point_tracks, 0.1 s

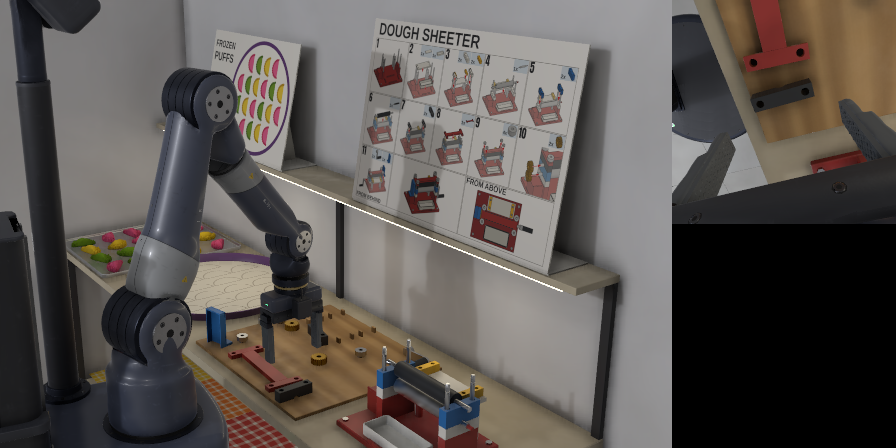R -81 236 1745, 2 95 31, 80 -20 56, 95. Base. Camera 1669, 0 -95 -31
0: (290.1, 288.7, 1.707)
1: (266.9, 355.9, 1.712)
2: (317.0, 339.0, 1.777)
base: (0.000, 0.000, 0.000)

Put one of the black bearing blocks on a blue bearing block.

0: (290.4, 291.3, 1.712)
1: (266.2, 357.9, 1.716)
2: (316.3, 341.8, 1.781)
